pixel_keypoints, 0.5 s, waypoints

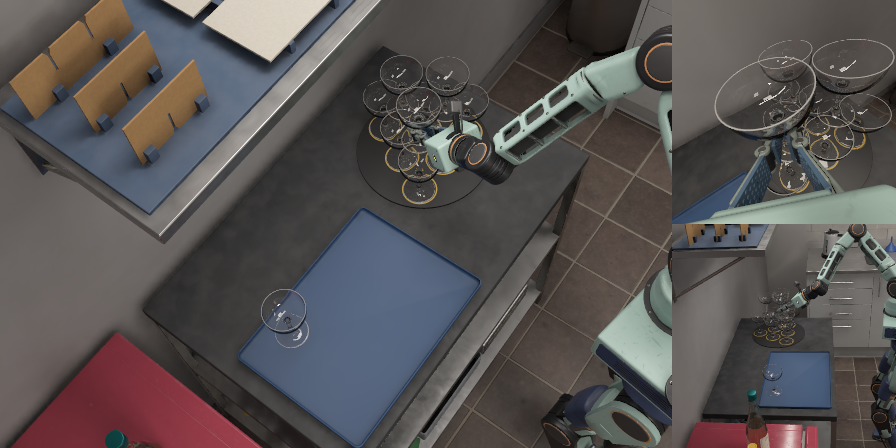R 177 -200 1717, -37 -31 87, 85 -50 18, 8. Camera 1623, -9 -47 -88

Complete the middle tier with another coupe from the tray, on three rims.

R611375518580360517588353516
